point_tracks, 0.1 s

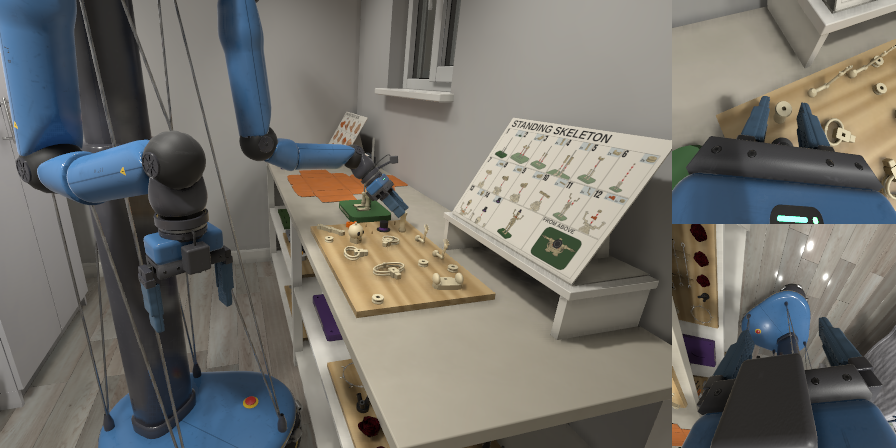R -215 126 584, -3 94 35, -74 22 -64, 94. L 203 -43 1206, 67 74 0, -35 33 -88, 40. Base. Camera 466, 2 -94 -35
0: (183.0, 232.8, 0.542)
1: (226.7, 294.1, 0.620)
2: (152.6, 321.1, 0.548)
10: (374.4, 180.4, 1.206)
11: (398.3, 211.9, 1.180)
12: (402.3, 206.2, 1.233)
base: (0.000, 0.000, 0.000)

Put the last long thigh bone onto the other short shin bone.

0: (182.9, 232.8, 0.542)
1: (226.6, 294.0, 0.620)
2: (152.4, 321.1, 0.548)
10: (375.8, 182.4, 1.206)
11: (399.8, 214.0, 1.180)
12: (403.7, 208.2, 1.233)
